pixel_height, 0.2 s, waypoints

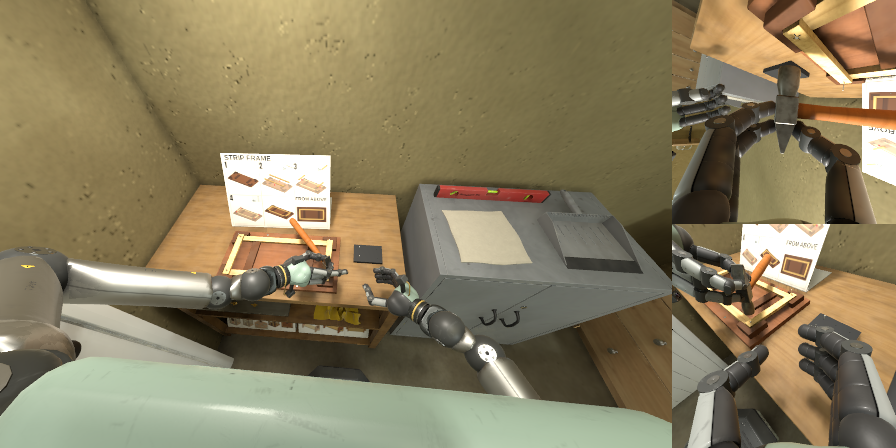R 117 653 288, -60 43 68, 75 0 66, 34, tips 0 -27 145, 23 25 146, 0 24 146, -23 25 147. L -30 629 345, 74 44 51, -61 10 79, 14, tips 0 16 144, 23 -17 146, 0 -15 146, -23 -74 146. Base. Head 5 52. Camera 766, 0 78 62, 100 0 0

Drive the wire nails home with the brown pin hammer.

R373280114500500500501t500500500i500499500m500499500r500500500 L323266104503500496487t500482492i500516494m500515494r500500500 B500500500
